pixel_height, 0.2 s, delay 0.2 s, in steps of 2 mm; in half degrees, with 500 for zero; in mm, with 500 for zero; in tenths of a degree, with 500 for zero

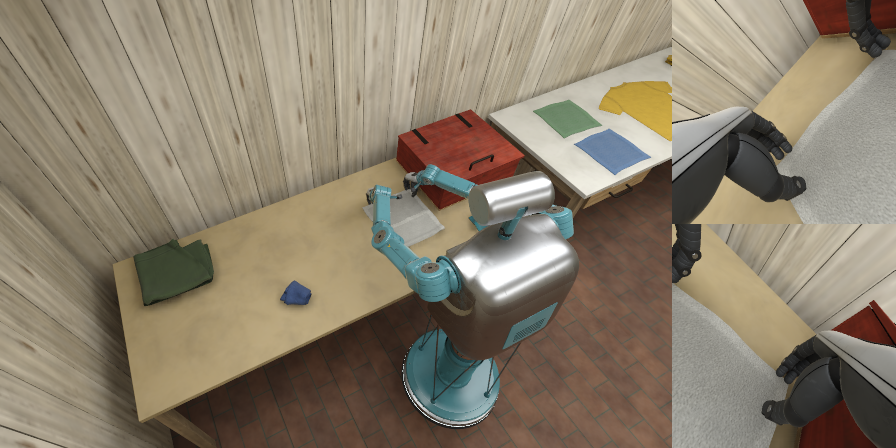R 302 1456 1338, 1 100 0, -43 0 90, 36, tips 15 21 124, 21 72 125, 4 72 125. L 122 1455 1251, 0 100 0, 32 0 -95, 36, tips 15 -21 125, 21 -72 125, 4 -73 126. Base. Camera 2299, -3 78 62, 100 4 0

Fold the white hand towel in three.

R408191412500500500501t500500500i500500500m500500500 L372206412500498500499t500501500i500500500m500500500 B500500500
